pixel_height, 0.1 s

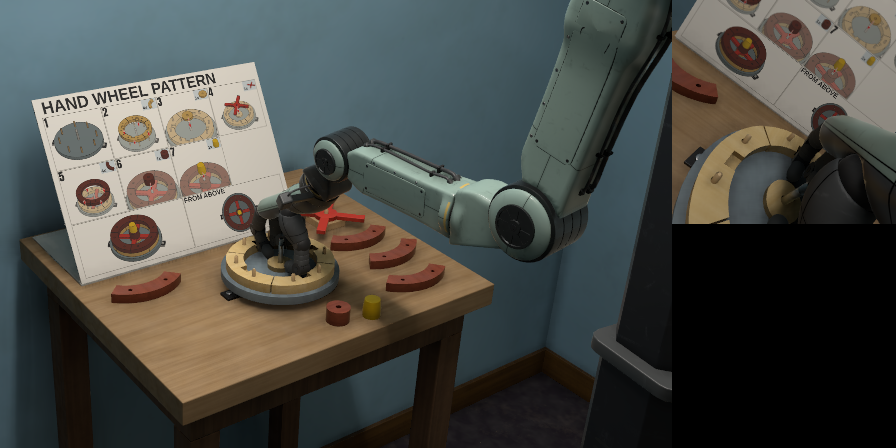R -40 828 1476, 2 100 -5, -61 5 79, 25, tips 23 26 129, 22 86 130, 8 54 76, -14 52 67. Base. Camera 854, 3 45 89, 100 -6 0

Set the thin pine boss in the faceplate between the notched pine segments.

R281264027500500500504t499496501i500499500m500500500r500499501 B500500500
